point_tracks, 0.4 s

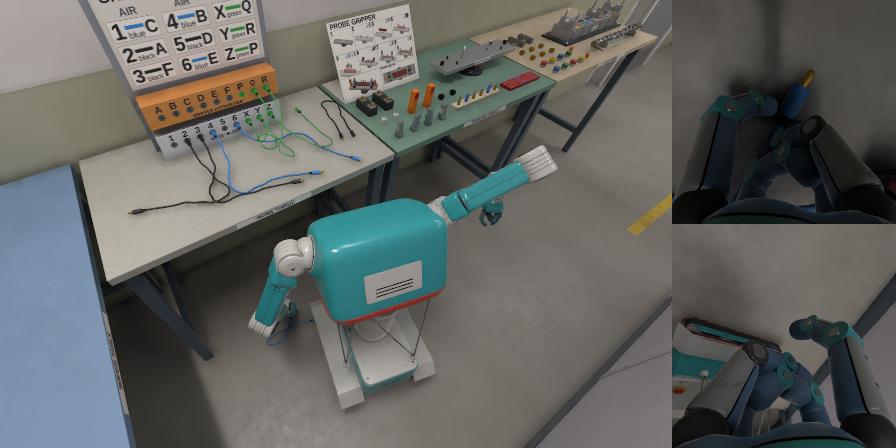R 667 -3 1409, 9 81 58, 14 57 -81, 0, tips 0 18 95, 15 0 123, 0 -16 67, -15 0 123. L -230 447 1667, 6 35 93, 19 -92 34, 0, tips 0 -18 95, 16 0 122, 0 16 66, -15 0 122. Base. Camera 1597, 1 -62 -78
0: (493.4, 198.9, 1.339)
1: (486.8, 220.9, 1.417)
2: (489.2, 223.6, 1.401)
3: (0.000, 0.018, 0.095)
4: (0.015, 0.000, 0.123)
5: (0.000, -0.016, 0.067)
6: (-0.015, 0.000, 0.123)
10: (285.6, 307.1, 1.555)
11: (290.8, 307.7, 1.671)
12: (289.9, 311.6, 1.664)
13: (0.000, -0.018, 0.095)
14: (0.016, 0.000, 0.122)
15: (0.000, 0.016, 0.066)
16: (-0.015, 0.000, 0.122)
base: (0.000, 0.000, 0.000)

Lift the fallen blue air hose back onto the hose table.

0: (493.3, 198.8, 1.339)
1: (486.8, 220.9, 1.417)
2: (489.1, 223.5, 1.401)
3: (0.000, 0.023, 0.084)
5: (0.000, -0.016, 0.075)
10: (285.7, 307.5, 1.557)
11: (290.9, 308.1, 1.672)
12: (290.0, 312.0, 1.666)
13: (0.000, -0.024, 0.085)
14: (0.008, 0.000, 0.122)
15: (0.000, 0.017, 0.076)
16: (-0.020, 0.000, 0.124)
